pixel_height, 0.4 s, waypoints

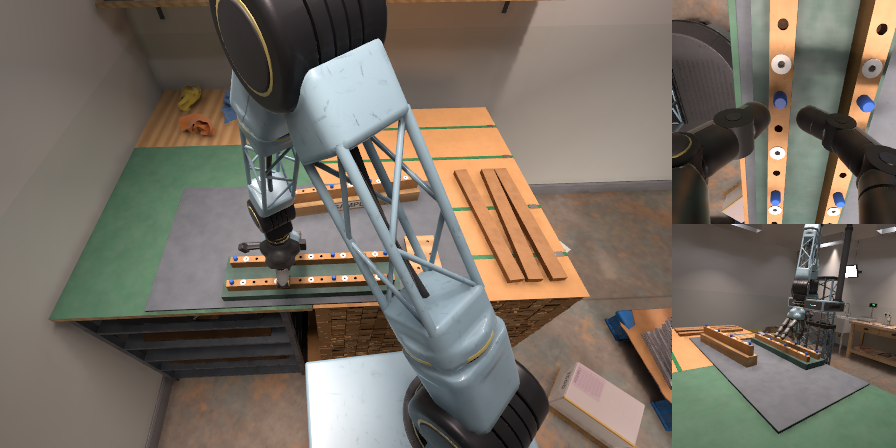R -141 822 453, 0 100 0, -4 0 100, 20, tips 0 -23 176, 30 124 157, 0 20 178, -30 122 159. Camera 939, 0 80 60, 100 0 0

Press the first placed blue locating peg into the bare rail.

R287266104500500500501t500500500i500500500m500500500r500503497
